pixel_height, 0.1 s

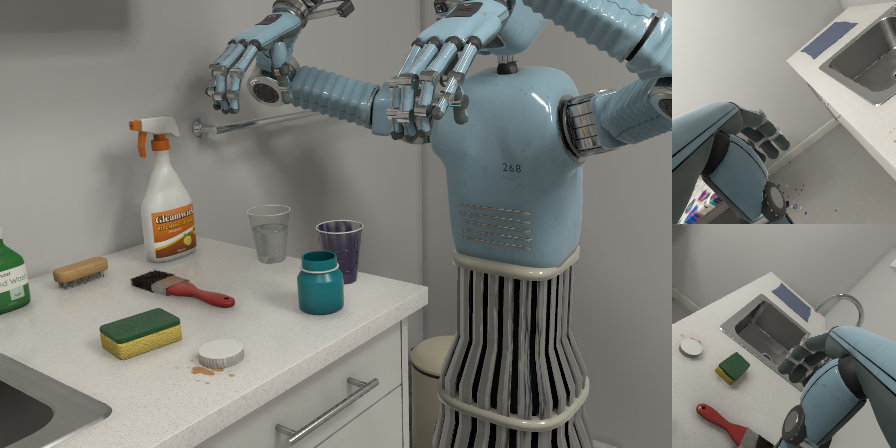R -131 116 1192, 0 100 0, -62 0 -79, 108, tips 16 23 126, 25 155 127, 7 155 127, -11 156 122, -28 156 103. L 114 117 870, 0 100 0, 62 0 79, 108, tips 16 -23 126, 25 -155 127, 6 -155 127, -11 -156 122, -28 -156 103. Camera 420, -1 27 96, 100 4 0

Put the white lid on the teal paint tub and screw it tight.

R258099303t500501500i500499500m500499500r500499500l500499501 L433119302t500499500i500501500m500501500r500501500l500501501
